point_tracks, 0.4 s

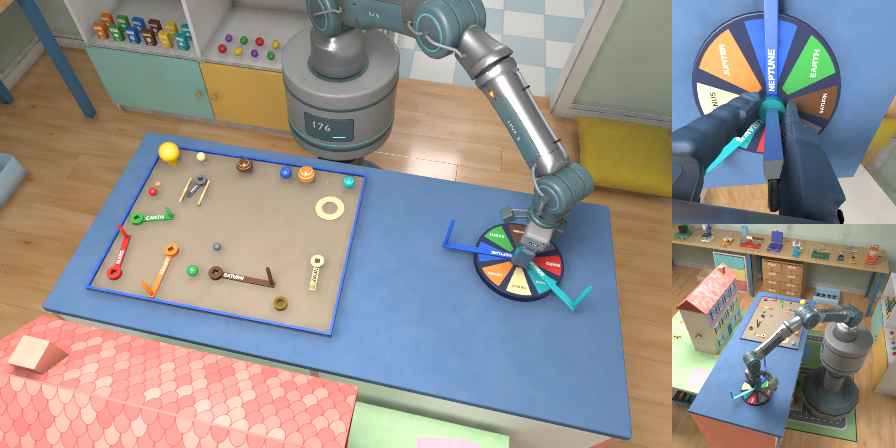R 429 52 1112, 6 48 88, 45 -80 40, 30. Base. Camera 1009, -1 -56 -83
0: (540.5, 220.7, 1.007)
1: (520.9, 255.1, 1.102)
2: (527.4, 237.3, 1.122)
base: (0.000, 0.000, 0.000)

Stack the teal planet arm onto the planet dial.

0: (539.9, 221.6, 1.010)
1: (519.7, 257.7, 1.104)
2: (527.5, 236.3, 1.128)
